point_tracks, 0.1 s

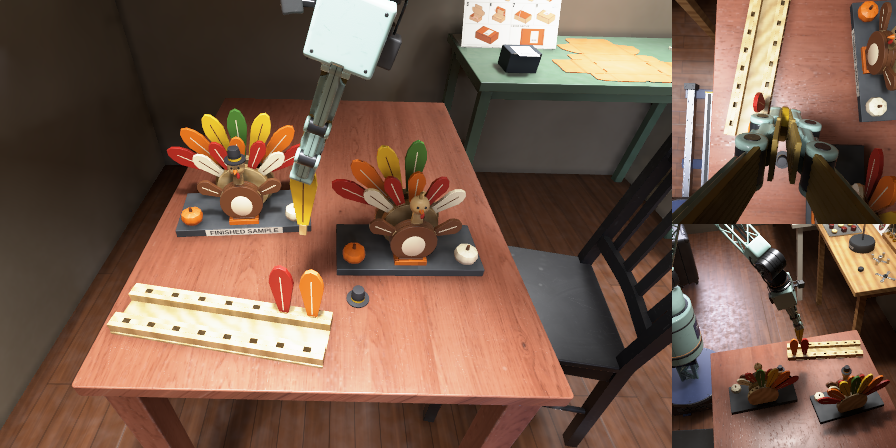R -44 -86 585, -31 73 61, 11 -60 79, 6. Base. Camera 616, 2 -76 -65
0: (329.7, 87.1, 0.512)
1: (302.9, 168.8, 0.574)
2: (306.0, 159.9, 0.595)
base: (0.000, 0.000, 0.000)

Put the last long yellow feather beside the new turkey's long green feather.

0: (368.0, 62.4, 0.519)
1: (336.3, 145.0, 0.581)
2: (337.5, 139.2, 0.597)
